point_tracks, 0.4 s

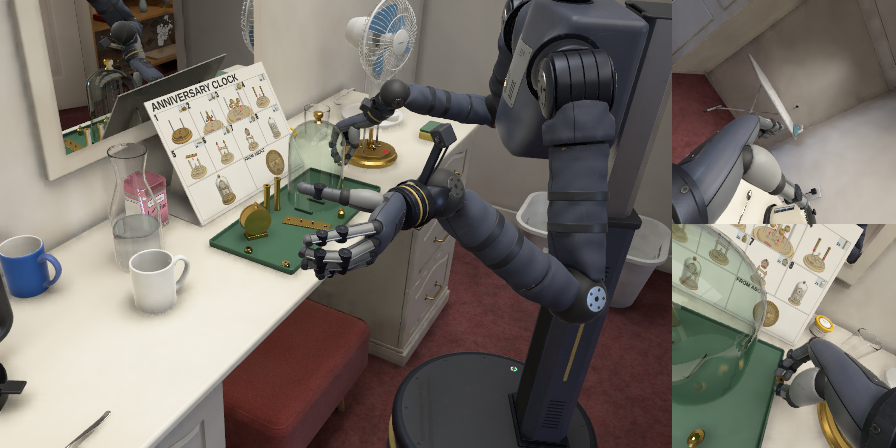R 16 -170 1666, -17 92 34, -83 -32 45, 7, tips 15 37 124, 23 57 125, 6 60 125, -10 42 58, -21 41 52. L -33 -11 772, -98 -9 -18, -10 -59 80, 96, tips 15 12 123, 21 -106 124, 4 -106 125, -13 -107 122, -28 -104 102. Camera 762, 5 -86 -51
0: (349.3, 113.0, 1.625)
1: (345.3, 159.4, 1.660)
2: (336.8, 156.6, 1.672)
3: (0.015, 0.037, 0.124)
4: (0.023, 0.057, 0.125)
5: (0.006, 0.060, 0.125)
6: (-0.010, 0.042, 0.058)
7: (-0.021, 0.041, 0.052)
10: (402.7, 222.9, 0.794)
11: (305.1, 187.8, 0.818)
12: (311.1, 243.8, 0.725)
13: (0.015, 0.012, 0.123)
14: (0.021, -0.106, 0.124)
15: (0.004, -0.106, 0.125)
16: (-0.013, -0.107, 0.122)
17: (-0.028, -0.104, 0.102)

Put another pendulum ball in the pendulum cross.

0: (362.6, 97.1, 1.631)
1: (355.1, 142.7, 1.671)
2: (350.0, 140.1, 1.684)
3: (0.016, 0.044, 0.122)
4: (0.023, 0.055, 0.124)
5: (0.006, 0.056, 0.124)
6: (-0.010, 0.042, 0.057)
10: (402.9, 223.1, 0.794)
11: (305.3, 188.0, 0.818)
12: (311.3, 244.0, 0.725)
